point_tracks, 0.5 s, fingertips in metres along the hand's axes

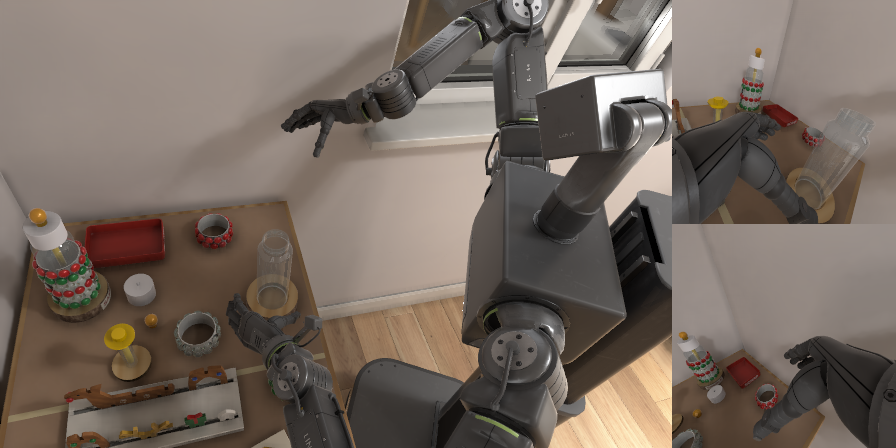R -69 -171 909, -63 76 16, -65 -63 43, 81, tips 13 -10 103, 18 89 104, 3 90 105, -11 90 102, -24 88 86. L -130 154 848, 6 -27 96, 97 26 1, 81, tips 13 19 99, 18 -97 100, 4 -98 101, -10 -98 98, -23 -95 81. Base. Camera 915, 14 -65 -74
0: (337.9, 89.2, 0.890)
1: (316.3, 151.8, 0.888)
2: (285.3, 124.4, 0.931)
3 thumb: (0.013, -0.010, 0.103)
4 index: (0.018, 0.089, 0.104)
5 middle: (0.003, 0.090, 0.105)
6 ring: (-0.011, 0.090, 0.102)
7 little: (-0.024, 0.088, 0.086)
10: (250.4, 338.6, 0.733)
11: (291.6, 312.4, 0.849)
12: (239.6, 298.6, 0.847)
13 thumb: (0.013, 0.019, 0.099)
14 index: (0.018, -0.097, 0.100)
15 middle: (0.004, -0.098, 0.101)
16 ring: (-0.010, -0.098, 0.098)
17 little: (-0.023, -0.095, 0.081)
base: (0.000, 0.000, 0.000)

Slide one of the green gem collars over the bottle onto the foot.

0: (338.0, 89.2, 0.889)
1: (316.4, 151.8, 0.887)
2: (285.4, 124.4, 0.931)
10: (290.3, 406.3, 0.720)
11: (315.3, 371.3, 0.845)
12: (261.4, 364.6, 0.829)
13 thumb: (0.012, 0.019, 0.099)
14 index: (0.018, -0.097, 0.099)
